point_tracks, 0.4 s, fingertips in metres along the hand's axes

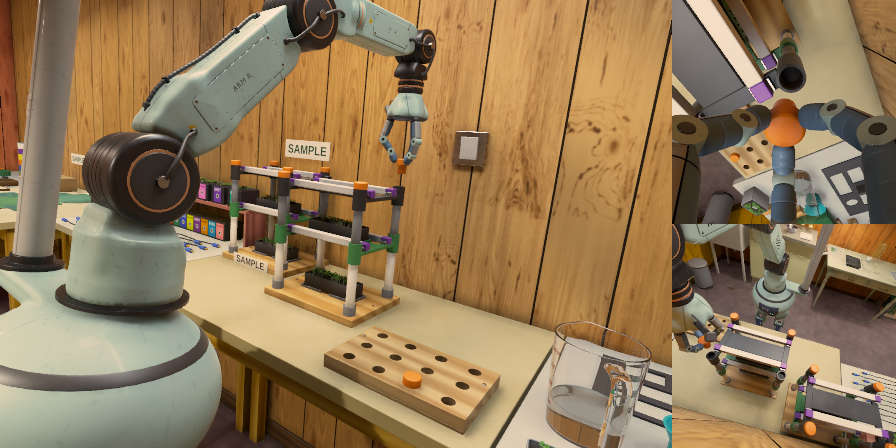R 161 -158 999, -8 98 19, 99 10 -10, 23, tips 0 -19 145, 17 10 145, -18 10 145. Base. Camera 401, 8 -98 -19
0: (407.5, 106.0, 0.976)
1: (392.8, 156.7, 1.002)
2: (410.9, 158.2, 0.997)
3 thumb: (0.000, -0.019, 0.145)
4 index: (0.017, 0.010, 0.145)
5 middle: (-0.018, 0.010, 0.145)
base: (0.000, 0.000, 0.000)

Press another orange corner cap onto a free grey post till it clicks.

0: (405.3, 115.0, 0.995)
1: (394.0, 164.9, 1.020)
2: (405.8, 165.9, 1.017)
3 thumb: (0.000, 0.005, 0.131)
4 index: (-0.013, -0.008, 0.123)
5 middle: (0.013, -0.008, 0.123)
